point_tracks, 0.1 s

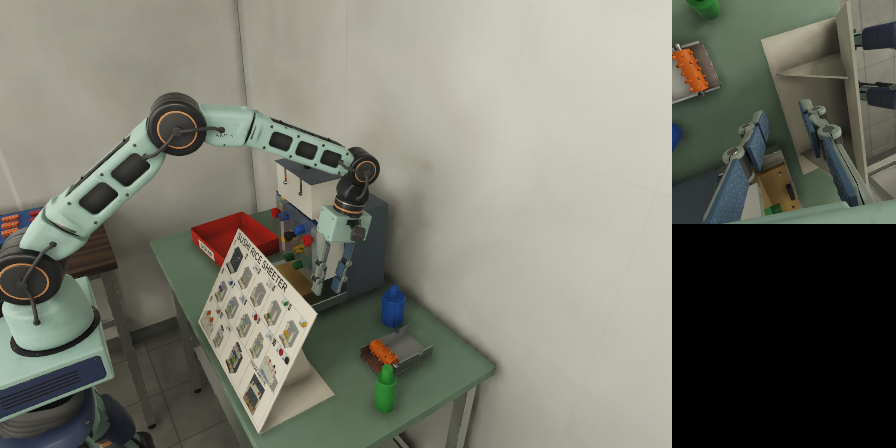R -18 135 989, -24 90 37, -82 2 -57, 40. Base. Camera 841, 0 -88 -48
0: (339.6, 235.5, 0.944)
1: (337.7, 281.4, 1.006)
2: (315.6, 283.9, 0.972)
base: (0.000, 0.000, 0.000)

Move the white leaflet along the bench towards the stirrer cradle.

0: (326.9, 219.6, 0.962)
1: (321.5, 266.9, 1.018)
2: (299.5, 266.5, 0.983)
